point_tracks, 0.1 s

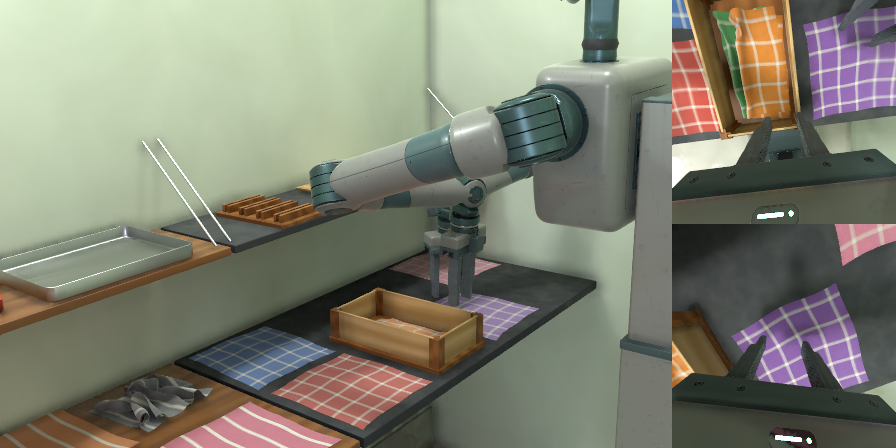R 298 176 2130, 2 94 33, 95 -12 28, 65. L 291 169 1884, 0 95 33, 64 -25 73, 46. Base. Camera 816, -4 -96 -27
0: (448.8, 247.0, 2.090)
1: (432.8, 291.6, 2.119)
2: (462.1, 287.0, 2.142)
10: (462.0, 247.2, 1.845)
11: (466.5, 290.7, 1.908)
12: (451.8, 299.5, 1.860)
base: (0.000, 0.000, 0.000)

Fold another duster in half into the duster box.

0: (447.4, 245.4, 2.108)
1: (434.5, 290.8, 2.127)
2: (458.2, 284.8, 2.163)
10: (469.4, 243.9, 1.869)
11: (474.2, 287.1, 1.932)
12: (459.4, 296.0, 1.882)
base: (0.000, 0.000, 0.001)
